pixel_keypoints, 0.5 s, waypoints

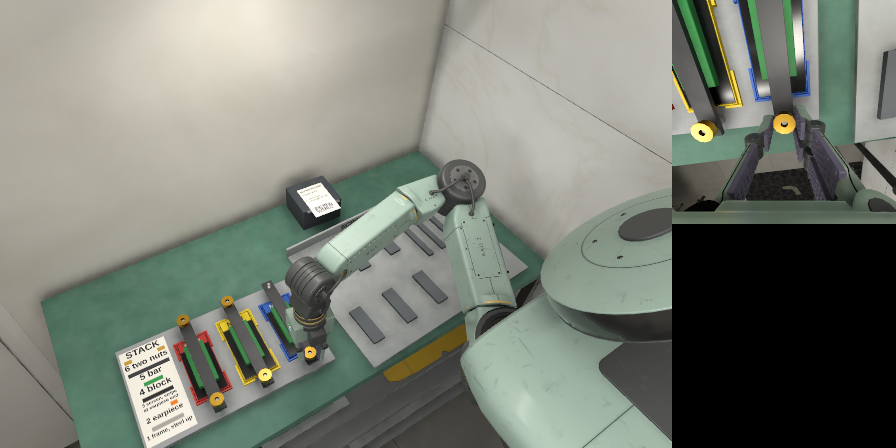R -56 271 1050, -4 69 73, 92 -26 30, 25. Base. Camera 1021, 4 -68 -73

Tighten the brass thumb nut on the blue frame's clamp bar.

R473642500464684508481688493 B500500500
